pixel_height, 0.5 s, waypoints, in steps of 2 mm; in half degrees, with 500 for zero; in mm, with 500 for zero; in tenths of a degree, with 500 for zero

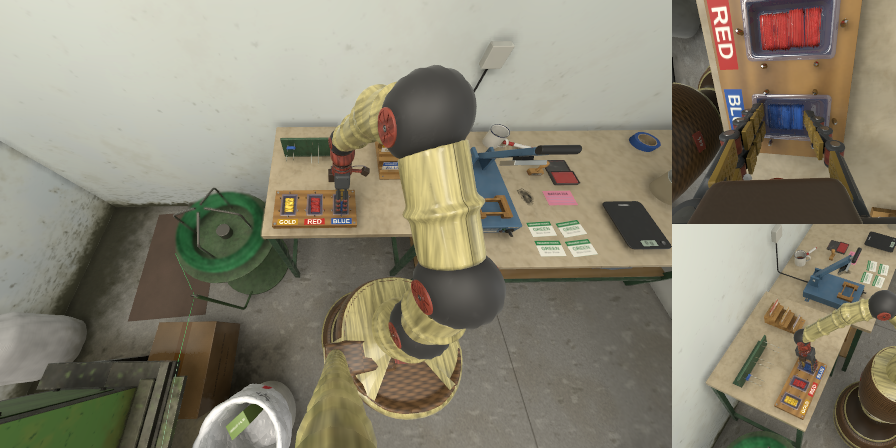R 22 766 465, 0 98 -18, -2 18 98, 53. Base. Camera 1608, 0 90 44, 100 0 0

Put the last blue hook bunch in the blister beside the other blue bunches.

R340199431 B500500500
